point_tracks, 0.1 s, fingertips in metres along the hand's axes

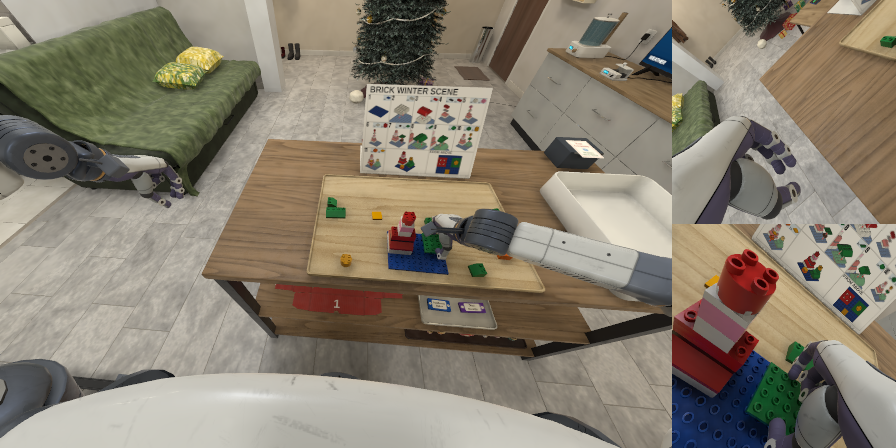R 280 55 634, 0 63 78, 8 -78 63, 31, tips 16 16 108, 16 78 107, 6 45 63, -10 43 56, -22 42 51. L -391 -62 530, 0 62 78, -26 76 -60, 16, tips 15 -31 124, 24 -62 126, 6 -62 125, -10 -40 66, -22 -39 60. Base. Head 5 51. Camera 1365, 0 -63 -78
0: (450.9, 214.7, 0.541)
1: (435.7, 250.2, 0.618)
2: (432.2, 235.3, 0.650)
3 thumb: (0.016, 0.016, 0.108)
4 index: (0.016, 0.078, 0.107)
5 middle: (0.006, 0.045, 0.063)
6 ring: (-0.010, 0.043, 0.056)
7 little: (-0.022, 0.042, 0.051)
10: (134.0, 152.8, 0.436)
11: (164.4, 202.1, 0.519)
12: (175.0, 191.7, 0.541)
13 thumb: (0.015, -0.031, 0.124)
14 index: (0.024, -0.062, 0.126)
15 middle: (0.006, -0.062, 0.125)
16 ring: (-0.010, -0.040, 0.066)
17 little: (-0.022, -0.039, 0.060)
base: (0.000, 0.000, 0.000)
head: (0.088, 0.896)

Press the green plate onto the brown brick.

0: (450.8, 214.7, 0.541)
1: (435.8, 250.7, 0.618)
2: (432.0, 234.5, 0.652)
3 thumb: (0.015, 0.013, 0.110)
4 index: (0.015, 0.081, 0.110)
6 ring: (-0.011, 0.043, 0.055)
7 little: (-0.021, 0.042, 0.051)
10: (134.0, 152.8, 0.436)
11: (164.3, 202.2, 0.519)
12: (174.9, 191.8, 0.541)
13 thumb: (0.015, -0.032, 0.124)
15 middle: (0.006, -0.063, 0.126)
17 little: (-0.021, -0.039, 0.060)
